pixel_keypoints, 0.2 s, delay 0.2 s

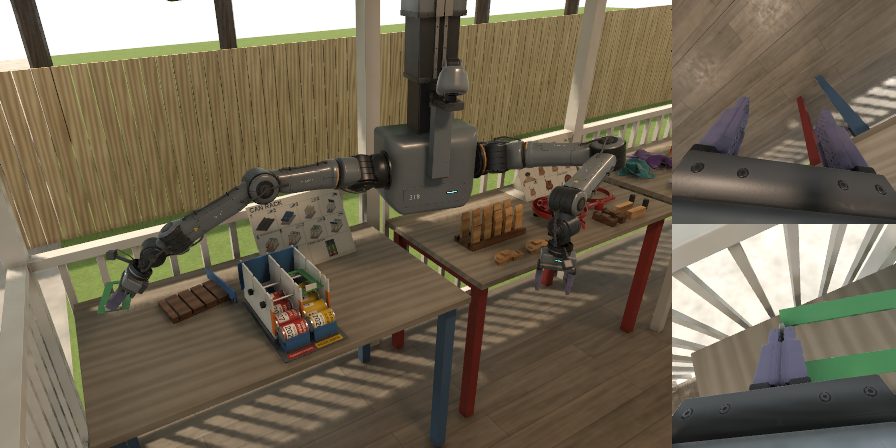R -658 236 1468, -64 74 18, -24 -42 87, 4. L 661 193 1523, 3 90 44, -94 -12 31, 74. Base. Camera 1872, -4 -89 -44

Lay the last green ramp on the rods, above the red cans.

R301574501277620503278615498 L720542500 B448530500
